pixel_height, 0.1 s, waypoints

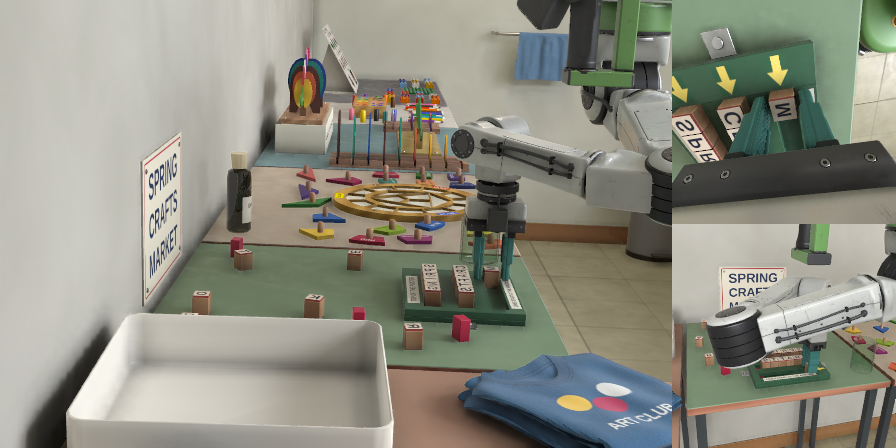R 274 472 1647, 0 100 0, 100 0 -5, 35. Base. Camera 508, 1 24 97, 100 -3 0

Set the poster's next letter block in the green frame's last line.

R490270036500500500500 B500500500
